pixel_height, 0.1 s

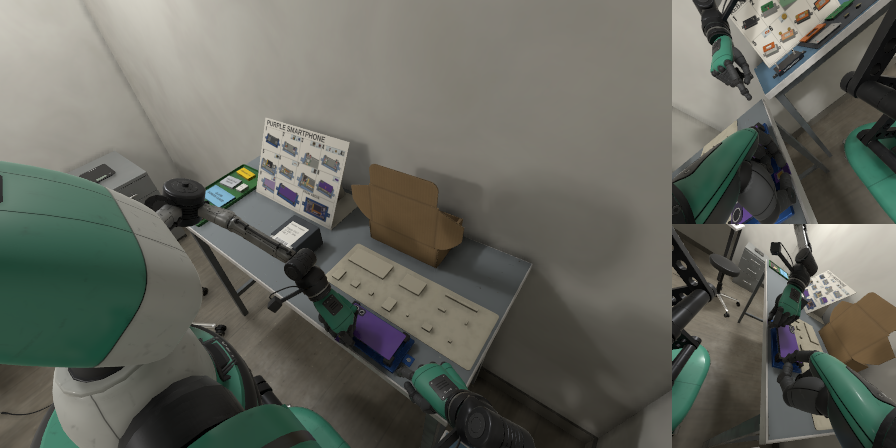R 75 688 220, -5 99 9, -41 -10 91, 0, tips 33 78 95, 29 110 121, 6 40 64, -10 38 59, -22 37 54. L -94 742 385, -1 100 -3, -73 2 68, 3, tips 18 -34 106, 18 -58 108, 7 -44 65, -10 -41 59, -21 -41 53. Base. Camera 760, -9 67 73, 99 14 0

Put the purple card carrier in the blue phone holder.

R423399072t500500500i500500500m500500500r500500500l500500500 L340337019499499500498t500497499i500504498m500500500r500500500l500500500 B500500500
